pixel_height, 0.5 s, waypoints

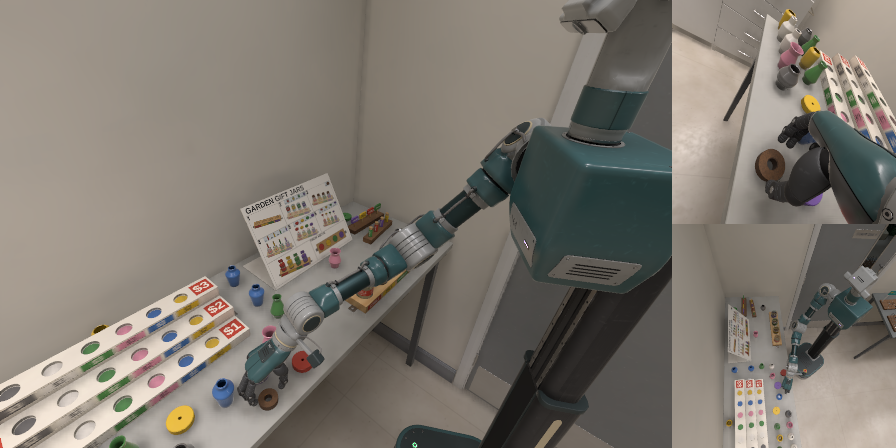R -140 736 435, 0 100 -1, -88 0 -48, 53, tips 14 13 124, 24 81 126, 7 81 125, -10 40 66, -22 39 59. Base. Camera 780, 2 53 85, 100 -3 0

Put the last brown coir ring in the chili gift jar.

R267396019500500500501t500500500i500500500r500500500l500500500 B500500500
